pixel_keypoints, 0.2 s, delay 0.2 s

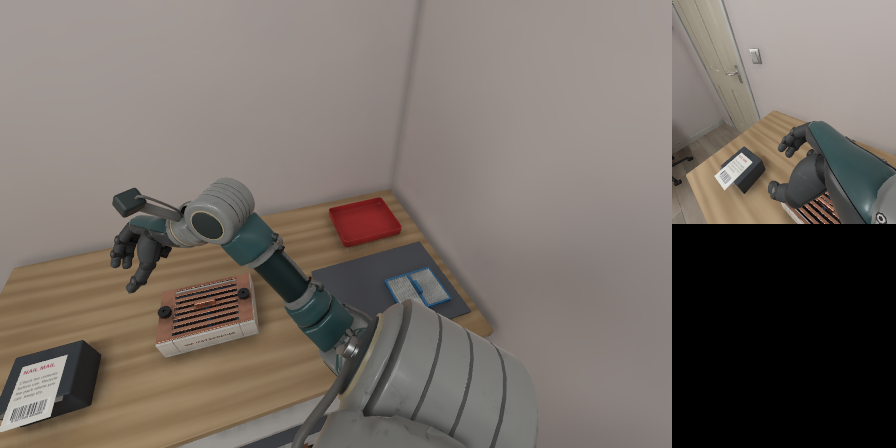R -337 78 502, -55 81 20, -64 -56 53, 44, tips 15 17 124, 24 76 125, 6 76 125, -10 40 66, -21 39 60. Base. Head -64 44. Camera 693, 0 -72 -69

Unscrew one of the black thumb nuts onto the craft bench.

R367500647382584730373550730t500499500i500500500m500500500r500500500l500501500 B500500500
